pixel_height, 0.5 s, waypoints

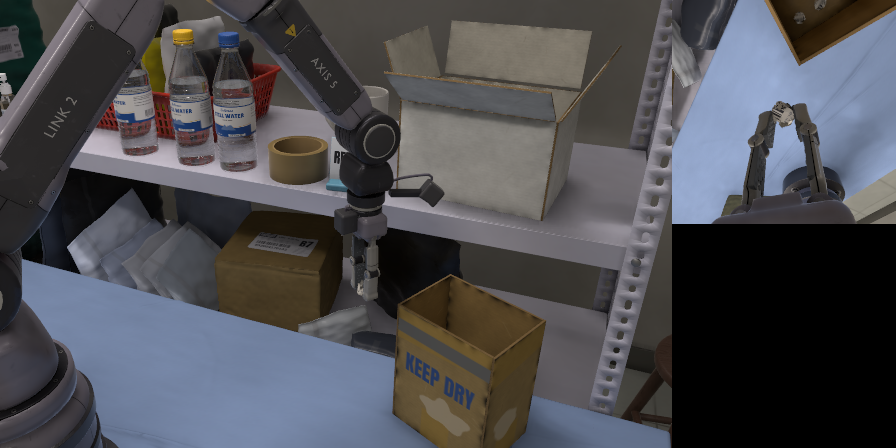R 35 422 666, 0 100 0, 46 0 -89, 19. Camera 640, 0 45 89, 100 0 0

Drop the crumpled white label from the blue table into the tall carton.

R455268242500500499499
